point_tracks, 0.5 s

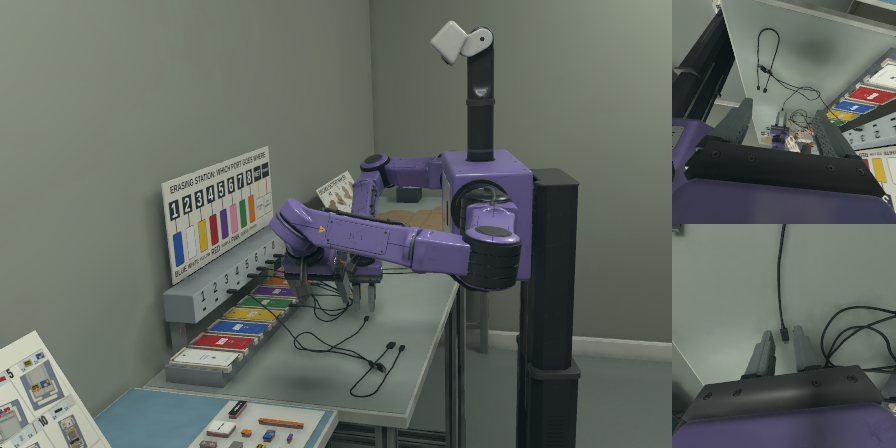R 77 219 1786, 5 97 24, -98 0 21, 28. L -26 136 1325, 21 65 73, -96 -2 29, 84. Base. Camera 691, -5 -97 -24
0: (362.1, 262.2, 1.756)
1: (372.8, 305.4, 1.780)
2: (355.0, 304.8, 1.791)
10: (307.2, 254.3, 1.237)
11: (297.1, 290.6, 1.340)
12: (347.0, 293.2, 1.309)
base: (0.000, 0.000, 0.000)

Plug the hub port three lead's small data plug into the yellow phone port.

0: (362.5, 273.4, 1.764)
1: (373.1, 316.4, 1.788)
2: (355.4, 315.7, 1.798)
10: (307.1, 254.4, 1.237)
11: (297.0, 290.7, 1.340)
12: (346.9, 293.3, 1.309)
